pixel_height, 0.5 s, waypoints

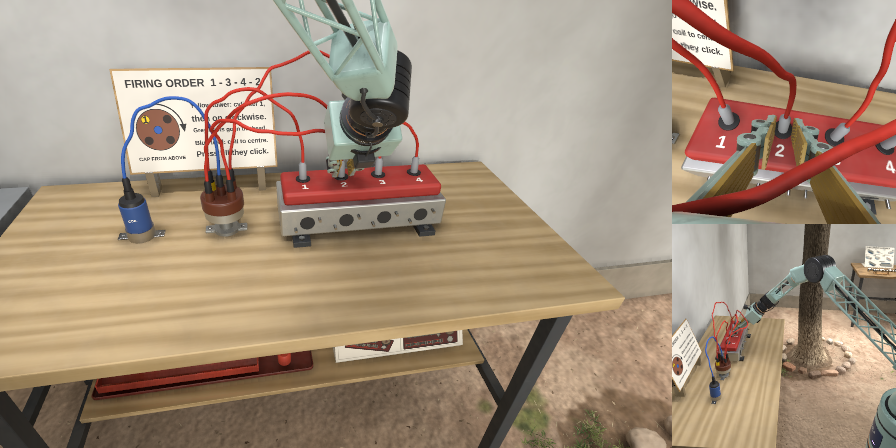R 31 413 806, -11 72 69, 98 -3 19, 26. Base. Camera 569, 2 58 82, 100 -3 0

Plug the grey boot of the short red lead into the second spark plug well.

R348155212500501501509 B500500500
